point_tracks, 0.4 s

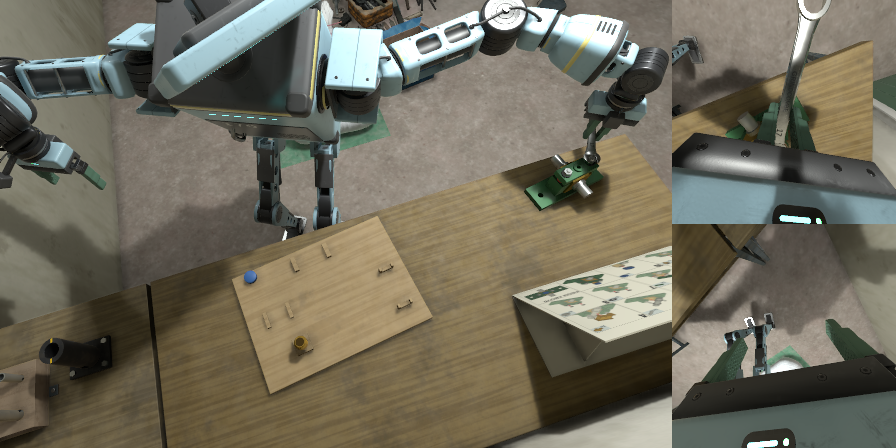R -590 -98 895, 8 42 90, -98 -11 14, 110. L 654 -228 1003, 8 42 90, 95 24 -19, 18. Base. Camera 973, -8 -41 -91
0: (34.6, 148.9, 0.787)
1: (101.0, 182.9, 0.886)
2: (49.8, 177.2, 0.904)
10: (619.1, 100.2, 0.895)
11: (600.1, 134.7, 1.000)
12: (584.1, 131.8, 1.007)
base: (0.000, 0.000, 0.000)

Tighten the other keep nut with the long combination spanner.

0: (34.6, 149.0, 0.787)
1: (101.0, 183.0, 0.886)
2: (49.8, 177.3, 0.904)
10: (626.4, 101.8, 0.891)
11: (604.1, 136.8, 0.996)
12: (592.5, 132.9, 1.003)
